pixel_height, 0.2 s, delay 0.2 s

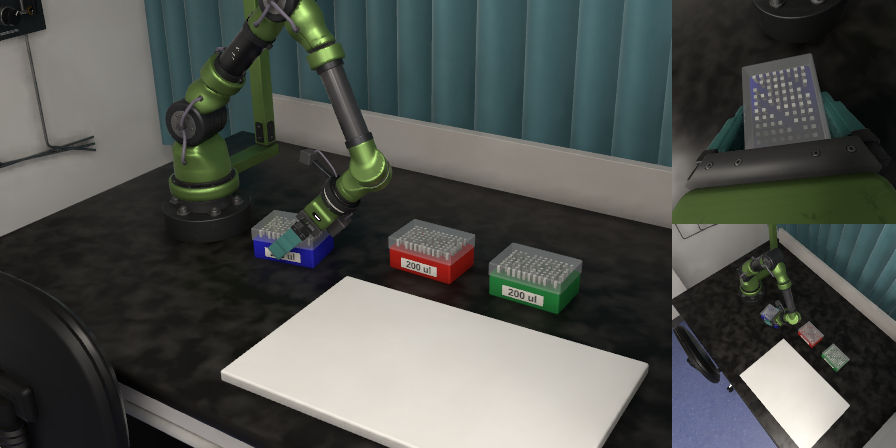R -110 696 1416, -65 69 31, 43 0 90, 93. Camera 729, -2 43 90, 100 4 0

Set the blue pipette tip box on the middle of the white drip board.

R291234037500500500482
